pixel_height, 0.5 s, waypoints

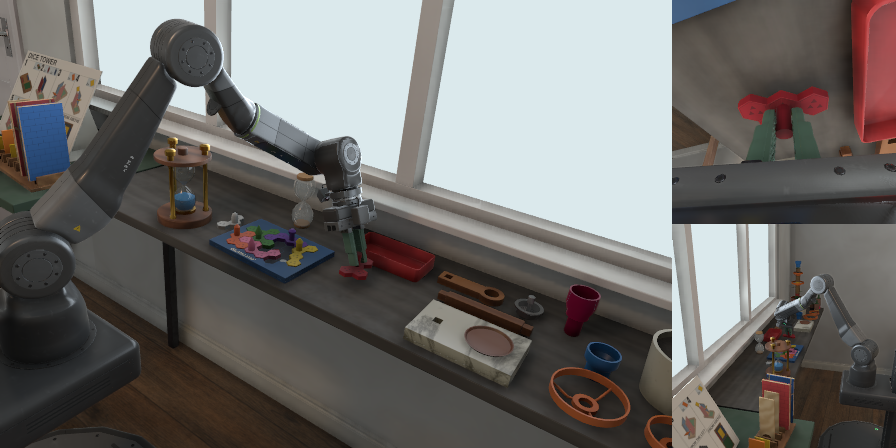R 97 551 998, 27 92 -30, 76 -1 65, 15. Base. Camera 604, 4 43 90, 100 -9 0

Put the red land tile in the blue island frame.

R349239091499460500485
